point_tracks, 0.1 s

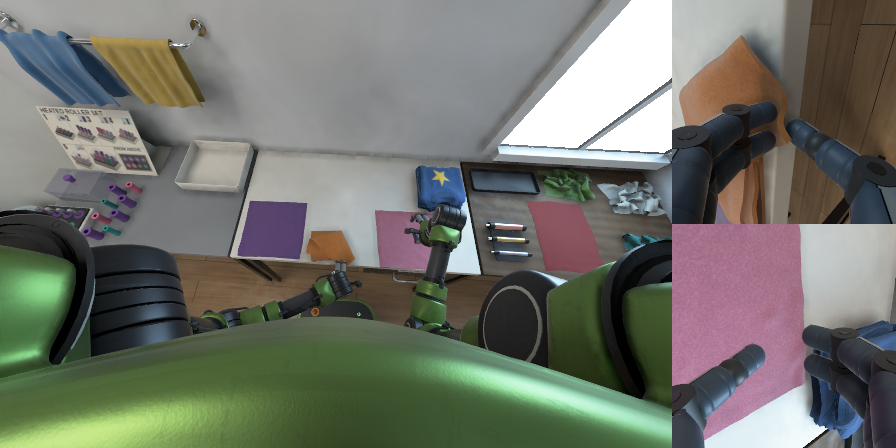R 312 9 886, -6 -21 98, 4 -98 -20, 26, tips 0 -22 146, 12 21 147, -12 21 147. L 20 184 949, 7 -35 93, -7 93 36, 6, tips 0 10 146, 12 -13 147, -12 -13 147. Base. Head 3 66. Camera 1730, 0 -41 -91
0: (427.9, 232.8, 0.769)
1: (413.2, 231.0, 0.891)
2: (414.5, 219.5, 0.881)
3: (0.000, -0.022, 0.146)
4: (0.012, 0.021, 0.147)
5: (-0.012, 0.021, 0.147)
10: (338.0, 283.6, 0.837)
11: (339.5, 269.1, 0.954)
12: (340.0, 263.8, 0.945)
13: (0.000, 0.010, 0.146)
14: (0.012, -0.013, 0.147)
15: (-0.012, -0.013, 0.147)
base: (0.000, 0.000, 0.000)
head: (0.049, 1.151)

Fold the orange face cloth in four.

0: (427.9, 232.9, 0.769)
1: (413.2, 231.0, 0.891)
2: (414.5, 219.6, 0.881)
4: (0.012, 0.021, 0.146)
10: (337.9, 283.0, 0.837)
11: (339.4, 268.0, 0.952)
12: (339.8, 263.9, 0.945)
13: (0.000, 0.005, 0.146)
14: (0.012, -0.006, 0.146)
15: (-0.012, -0.006, 0.146)
